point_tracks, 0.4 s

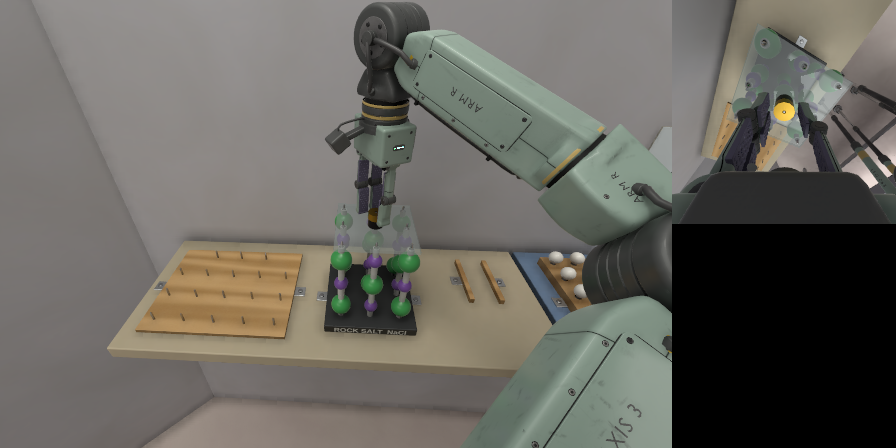R 67 -26 516, 0 81 58, 41 53 -74, 36. Camera 501, 0 -81 -58
0: (381.5, 136.8, 0.447)
1: (367.1, 199.3, 0.537)
2: (384.2, 216.0, 0.496)

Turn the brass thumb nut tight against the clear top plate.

0: (381.7, 136.8, 0.447)
1: (358.7, 205.2, 0.522)
2: (392.5, 209.3, 0.511)
